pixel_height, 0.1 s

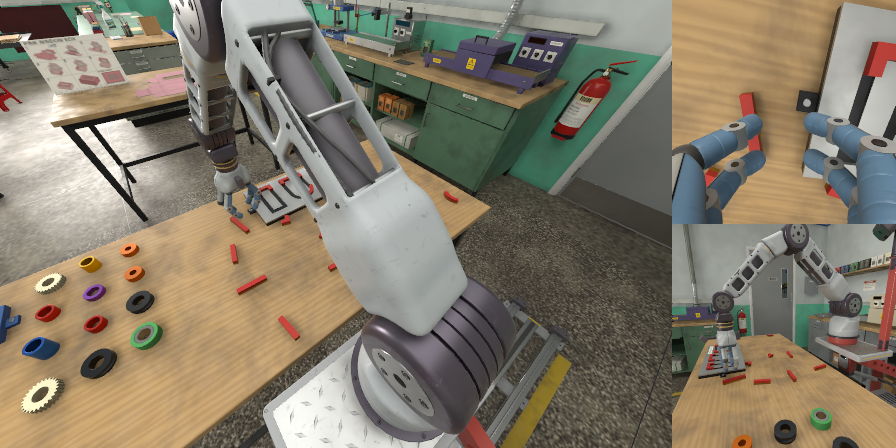R -291 517 550, 1 100 0, 68 -1 73, 35, tips 18 -26 146, 18 25 146, -18 25 146, -18 -25 147. Base. Head -36 47. Camera 574, 0 74 68, 100 0 0

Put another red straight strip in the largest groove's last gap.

R236216043499494501501t500500501i500500500m500500500r500500500 B500500500 E501500
